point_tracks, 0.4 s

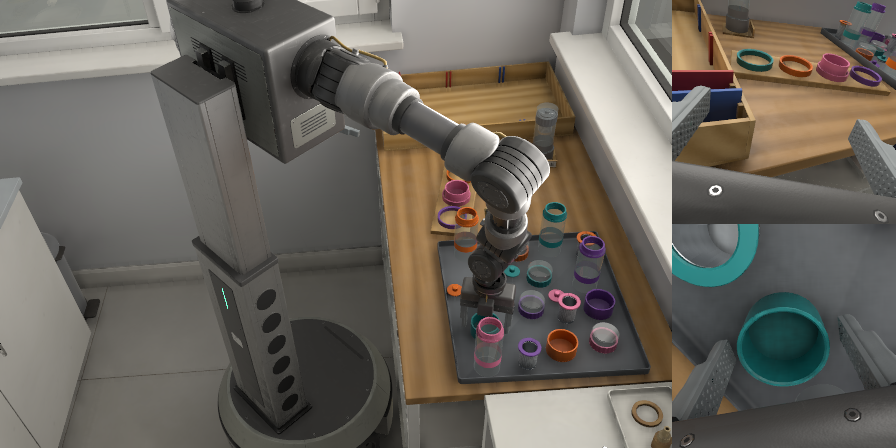R 334 223 1597, 9 73 68, 95 14 -27, 82. L 81 -299 2078, 90 36 -24, -43 64 -64, 110. Base. Camera 1305, -9 -73 -68
0: (487.6, 286.6, 1.516)
1: (461.6, 318.7, 1.611)
2: (507.7, 326.6, 1.584)
10: (325.7, 107.1, 2.107)
11: (353.7, 132.6, 2.036)
12: (371.6, 108.2, 2.120)
base: (0.000, 0.000, 0.000)

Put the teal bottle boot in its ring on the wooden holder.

0: (487.4, 286.6, 1.516)
1: (467.9, 319.8, 1.607)
2: (500.9, 325.5, 1.587)
10: (325.5, 107.1, 2.107)
11: (353.5, 132.6, 2.036)
12: (371.4, 108.1, 2.120)
